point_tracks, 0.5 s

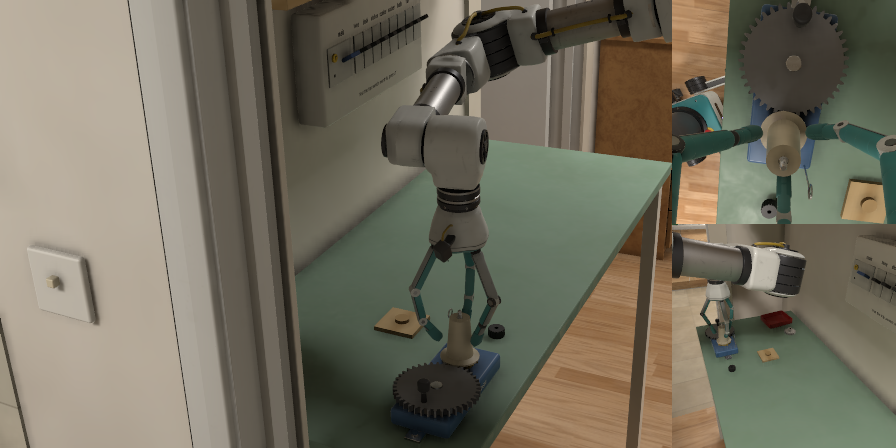R 182 156 1457, 6 90 42, -62 -30 73, 50, tips 0 -31 199, 27 16 199, -27 16 199. Base. Camera 844, -6 -91 -42
0: (457.9, 256.6, 1.407)
1: (475.6, 338.4, 1.432)
2: (442.0, 320.6, 1.483)
3: (0.000, -0.031, 0.199)
4: (0.027, 0.016, 0.199)
5: (-0.027, 0.016, 0.199)
base: (0.000, 0.000, 0.000)

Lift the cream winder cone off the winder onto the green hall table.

0: (457.9, 256.6, 1.407)
1: (468.3, 334.5, 1.443)
2: (448.8, 324.2, 1.472)
3: (0.000, -0.016, 0.197)
4: (0.011, 0.006, 0.197)
5: (-0.010, 0.006, 0.197)
